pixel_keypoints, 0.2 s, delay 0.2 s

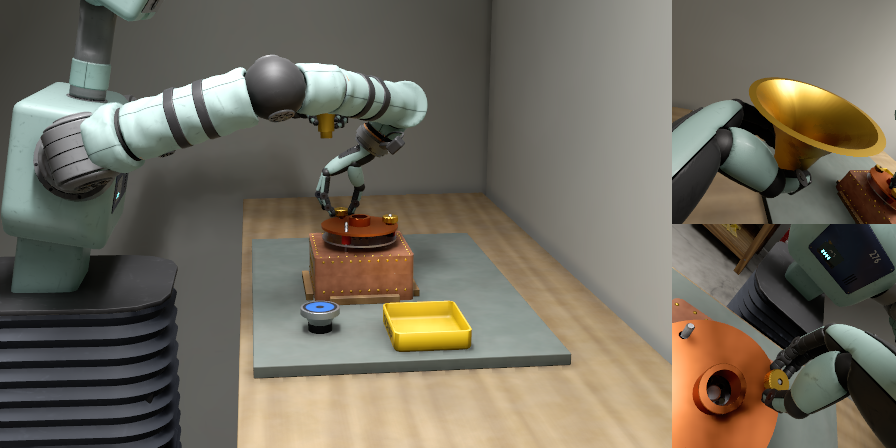R 10 -25 1635, 1 97 26, -99 -2 14, 18, tips 12 25 104, 20 55 105, 5 57 105. L -20 -211 1980, 9 53 -84, -100 3 -8, 28, tips 14 -19 104, 20 -59 105, 5 -60 105. Base. Camera 1363, -1 -97 -25

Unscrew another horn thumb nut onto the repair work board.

R503372501509474507499478494t503518494i499491498m500493498 L485310500481347500497346500t500487497i499508498m500506498 B500500500
